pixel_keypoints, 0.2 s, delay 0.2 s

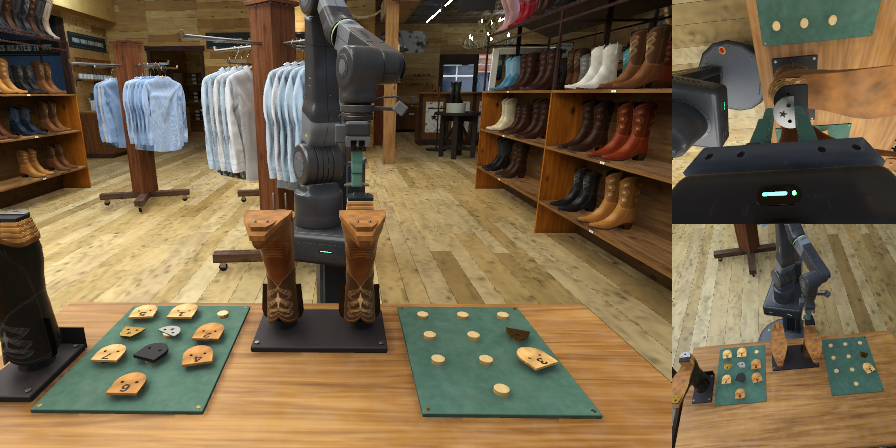R 43 -94 939, 0 96 28, -2 28 -96, 30. Base. Camera 1209, -1 -96 -28

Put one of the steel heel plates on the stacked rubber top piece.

R523347499523432494524436505 B500500500
